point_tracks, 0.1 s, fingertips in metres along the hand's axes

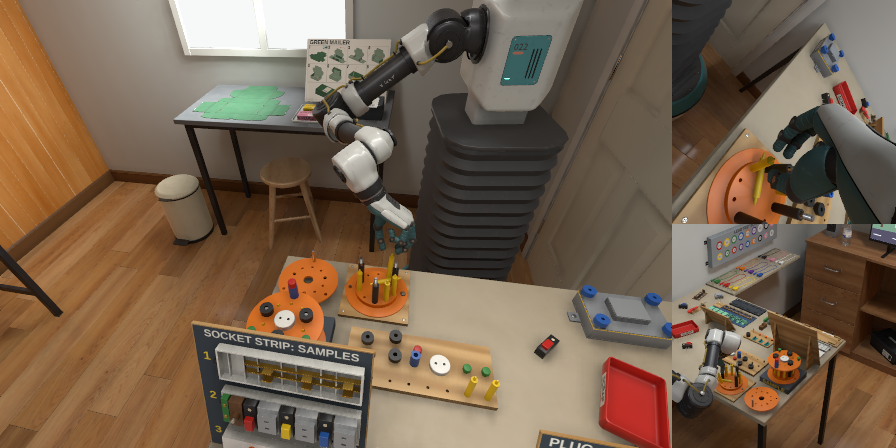R 128 52 806, -6 88 48, 99 10 -5, 20, tips 15 29 124, 24 64 125, 6 64 125, -10 40 66, -21 39 60. Base. Camera 685, -4 -76 -65
0: (397.3, 198.4, 0.749)
1: (381.3, 244.3, 0.807)
2: (398.4, 246.0, 0.805)
3 thumb: (0.015, 0.029, 0.124)
4 index: (0.024, 0.064, 0.125)
5 middle: (0.006, 0.064, 0.125)
6 ring: (-0.010, 0.040, 0.066)
7 little: (-0.021, 0.039, 0.060)
base: (0.000, 0.000, 0.000)

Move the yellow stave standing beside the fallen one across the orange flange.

0: (399.2, 198.8, 0.753)
1: (383.0, 244.9, 0.808)
2: (400.2, 246.4, 0.807)
